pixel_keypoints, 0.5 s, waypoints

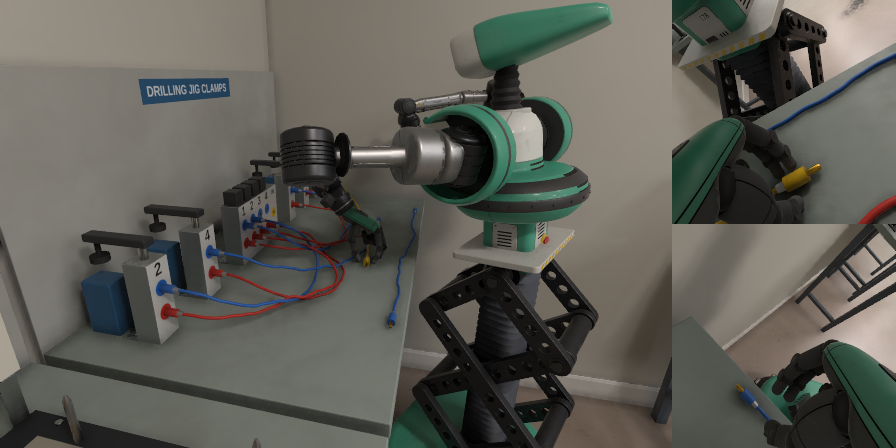R 270 -185 1351, -26 88 39, 97 24 10, 25, tips 15 27 124, 23 66 125, 6 67 125, -10 40 66, -21 39 59. L 79 88 1029, 2 97 26, -99 -2 13, 24, tips 15 -27 124, 24 -67 126, 6 -66 125, -10 -40 66, -21 -39 59. Base. Camera 1310, 0 -94 -35

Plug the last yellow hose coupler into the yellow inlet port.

R589368500569415500584422500t500500500i500500500m500500500r500500500l499500500 L528483485519547498538547500t499506501i500500500m500498500r500500500l500500500 B500500500
